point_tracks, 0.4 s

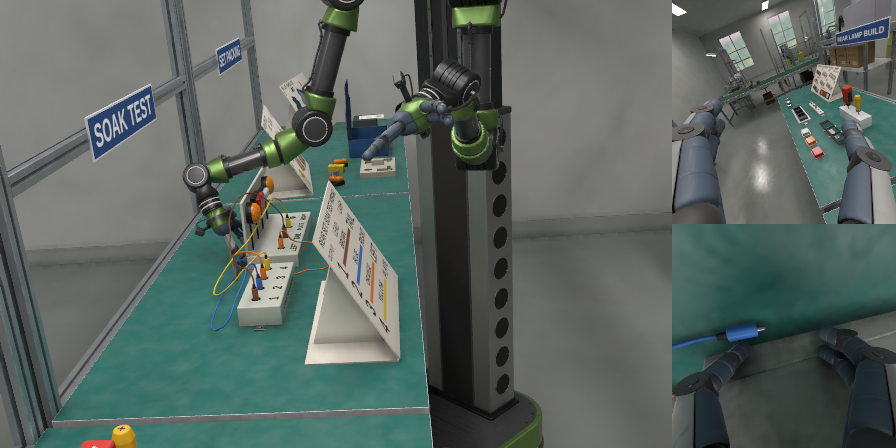R -253 68 2112, 54 68 50, -6 -56 83, 75, tips 0 -46 146, 12 46 147, -12 45 146. L 119 -149 1266, -22 40 -89, -83 40 39, 126, tips 0 75 145, 12 -74 147, -12 -74 147. Base. Camera 1556, -9 -94 -32
0: (218.1, 217.9, 2.052)
1: (243.8, 257.4, 2.073)
2: (245.0, 237.6, 2.151)
3: (0.000, -0.046, 0.146)
4: (0.012, 0.046, 0.147)
5: (-0.012, 0.045, 0.146)
10: (415.2, 114.2, 1.373)
11: (369.1, 152.8, 1.294)
12: (444.8, 113.9, 1.238)
13: (0.000, 0.075, 0.145)
14: (0.012, -0.074, 0.147)
15: (-0.012, -0.074, 0.147)
base: (0.000, 0.000, 0.000)

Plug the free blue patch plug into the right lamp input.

0: (209.4, 219.8, 2.057)
1: (235.1, 259.1, 2.077)
2: (236.6, 239.3, 2.156)
3: (0.000, -0.047, 0.145)
10: (415.4, 114.2, 1.373)
11: (369.3, 152.8, 1.294)
12: (445.0, 113.9, 1.238)
